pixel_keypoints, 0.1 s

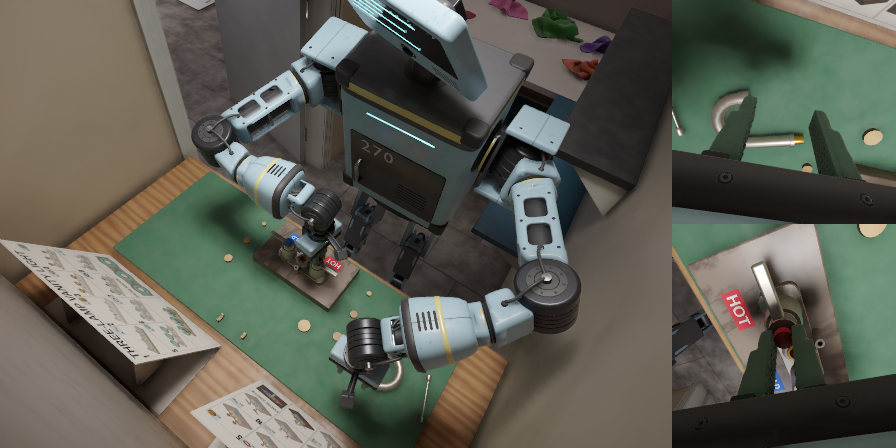R -46 89 1070, -7 58 81, -66 58 -47, 16. L 38 330 894, -8 58 81, -84 -48 26, 50. Base. Camera 1058, 7 -58 -81

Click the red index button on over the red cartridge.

R483512503484547499479554506 L523699500 B500500500
